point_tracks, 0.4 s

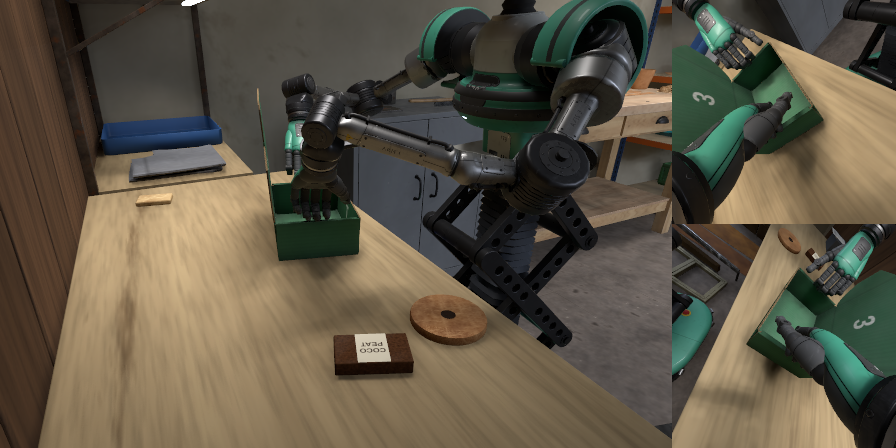R -65 -107 1064, -4 86 50, 16 50 -85, 0, tips 64 95 80, 23 70 100, 5 70 103, -13 68 100, -30 60 86. L -20 9 798, 1 96 27, 17 27 -95, 0, tips 64 -96 80, 23 -71 100, 5 -70 103, -12 -68 100, -30 -60 86. Base. Camera 1241, -1 -92 -40
0: (308.2, 130.5, 1.004)
1: (307.5, 176.9, 1.073)
2: (308.4, 180.4, 1.056)
3: (0.064, 0.095, 0.080)
4: (0.023, 0.070, 0.100)
5: (0.005, 0.070, 0.103)
6: (-0.013, 0.068, 0.100)
7: (-0.030, 0.060, 0.086)
10: (323.0, 161.6, 0.765)
11: (324.7, 229.4, 0.789)
12: (323.0, 226.3, 0.808)
13: (0.064, -0.096, 0.080)
14: (0.023, -0.071, 0.100)
15: (0.005, -0.070, 0.103)
16: (-0.012, -0.068, 0.100)
17: (-0.030, -0.060, 0.086)
base: (0.000, 0.000, 0.000)

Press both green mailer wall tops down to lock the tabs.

0: (304.5, 117.0, 0.986)
1: (304.9, 164.0, 1.060)
2: (305.9, 167.6, 1.043)
3: (0.065, 0.095, 0.079)
5: (0.005, 0.075, 0.112)
6: (-0.013, 0.067, 0.100)
10: (320.8, 144.7, 0.753)
11: (324.8, 214.3, 0.773)
12: (323.2, 211.9, 0.792)
13: (0.065, -0.096, 0.080)
15: (0.006, -0.077, 0.113)
16: (-0.013, -0.068, 0.100)
17: (-0.031, -0.060, 0.086)
